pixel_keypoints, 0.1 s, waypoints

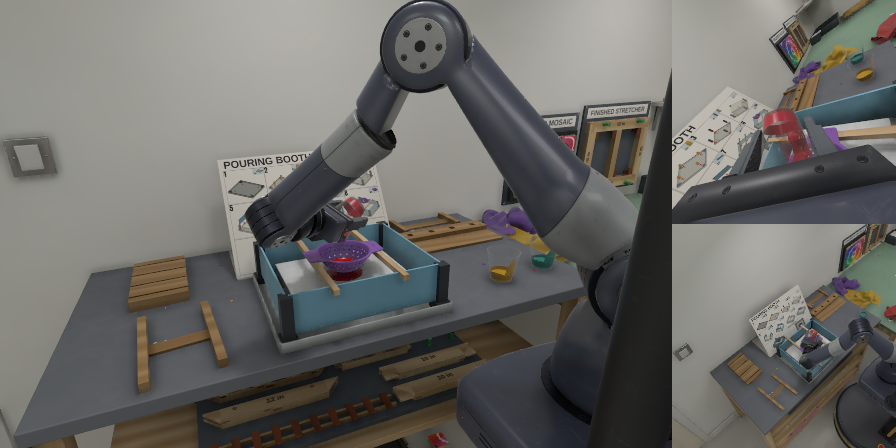R 28 -22 824, 58 -8 81, 72 52 -47, 57. Base. Camera 443, -4 -94 -34

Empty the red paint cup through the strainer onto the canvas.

R476488500500470499526496502 B500500500
